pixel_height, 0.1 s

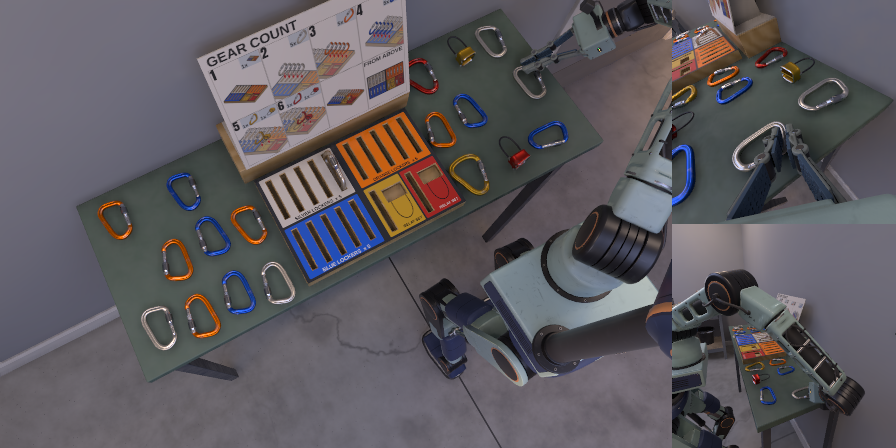R 478 1119 796, -75 66 -9, -11 1 99, 8. Base. Camera 1143, 0 95 32, 100 0 0

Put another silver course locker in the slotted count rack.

R530061030500500500492 B500500500
